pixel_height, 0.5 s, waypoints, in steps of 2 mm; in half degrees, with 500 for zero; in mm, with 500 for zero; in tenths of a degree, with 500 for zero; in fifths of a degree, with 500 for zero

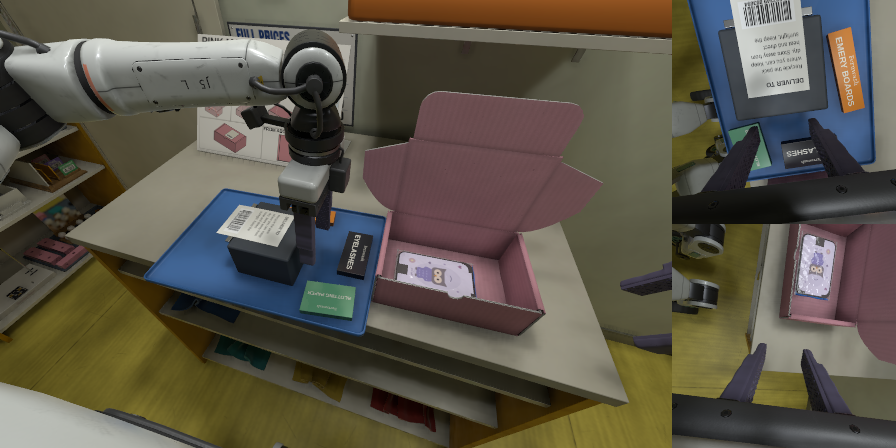R 329 268 134, -10 95 29, 27 -25 93, 50. L -34 343 306, -5 100 1, 27 0 96, 70. Base. Head 16 45. Camera 1218, 0 71 71, 100 0 0

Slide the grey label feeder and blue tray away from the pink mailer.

R649313475 L293242421500500501500 B500500500 E499500
